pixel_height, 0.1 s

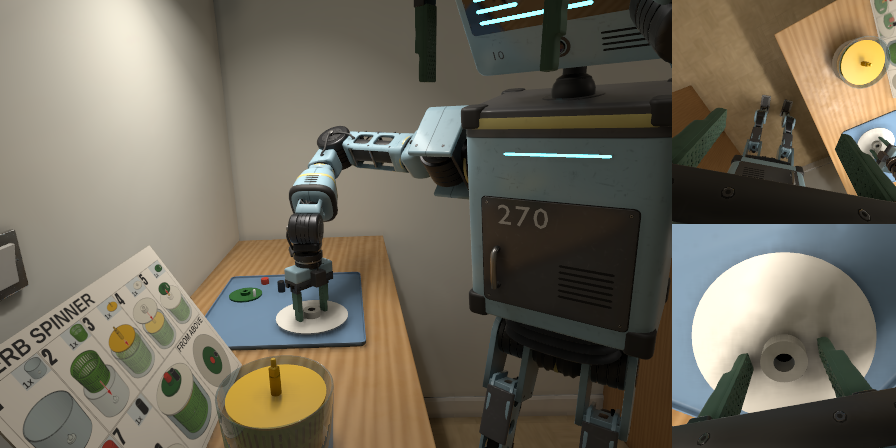R -82 467 963, 0 100 0, 74 0 67, 66. L 145 -37 444, -1 100 -1, -75 0 66, 110. Base. Camera 493, -1 25 97, 100 5 0

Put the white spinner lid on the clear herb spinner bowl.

R311310026500500500500 L482063530 B500500500
